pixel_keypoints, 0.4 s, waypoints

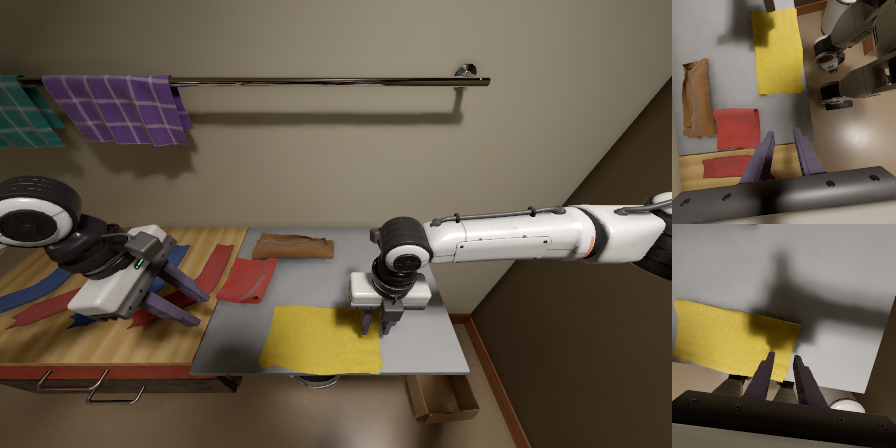R 84 221 480, -3 75 66, 100 2 3, 34. L -264 159 421, 21 67 71, 1 73 -69, 35. Base. Head 0 42. Camera 1302, 0 -74 -67

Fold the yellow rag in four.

R543629548522667542546667540 L308577499 B500500500
